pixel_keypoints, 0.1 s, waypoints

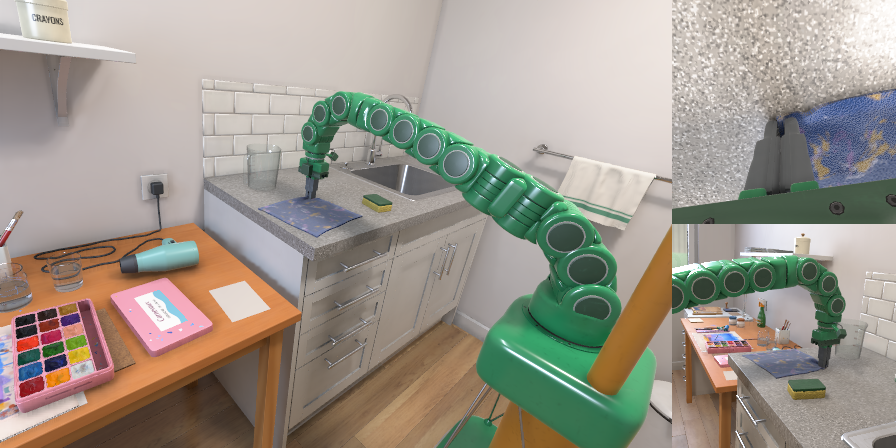R -89 -103 1242, -14 91 40, 80 34 -49, 4. Camera 1340, 13 -91 -40

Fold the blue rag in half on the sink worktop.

R484392463479443463482444467
